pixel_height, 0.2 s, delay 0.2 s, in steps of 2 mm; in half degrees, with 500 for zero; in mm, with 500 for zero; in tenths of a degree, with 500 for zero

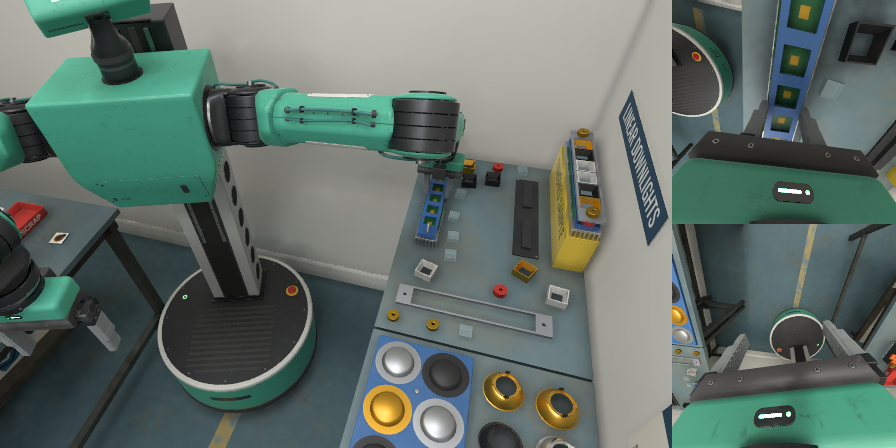R -401 519 291, 0 100 0, -100 0 -3, 110. L 228 797 871, 0 100 -1, 95 0 -31, 45. Base. Camera 1633, -4 72 69, 100 6 0

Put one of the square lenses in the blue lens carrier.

R068342557500500500500 L436189420500500500511
